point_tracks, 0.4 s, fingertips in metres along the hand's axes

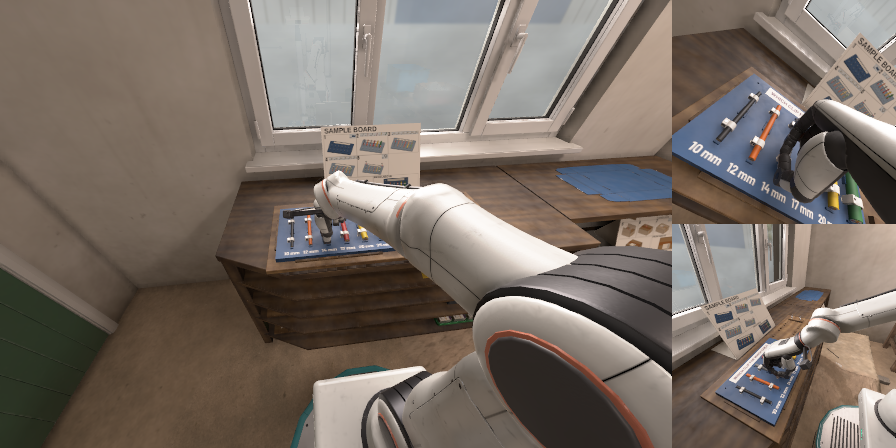R -37 40 751, 0 74 68, -13 -67 73, 0, tips 24 56 153, 27 72 154, 9 63 90, -14 61 80, -31 59 73. Base. Head -7 42. Camera 578, 0 -74 -67
0: (322.8, 206.8, 0.670)
1: (324.4, 237.1, 0.743)
2: (323.8, 232.8, 0.758)
3 thumb: (0.024, 0.056, 0.153)
4 index: (0.027, 0.072, 0.154)
5 middle: (0.009, 0.063, 0.090)
6 ring: (-0.014, 0.061, 0.080)
7 little: (-0.031, 0.059, 0.073)
base: (0.000, 0.000, 0.000)
head: (-0.122, 0.733)

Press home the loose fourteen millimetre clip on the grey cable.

0: (322.7, 207.1, 0.671)
1: (324.5, 237.6, 0.743)
2: (323.9, 233.4, 0.758)
3 thumb: (0.026, 0.063, 0.151)
4 index: (0.028, 0.068, 0.153)
5 middle: (0.009, 0.064, 0.090)
6 ring: (-0.014, 0.061, 0.079)
7 little: (-0.030, 0.059, 0.073)
head: (-0.122, 0.732)
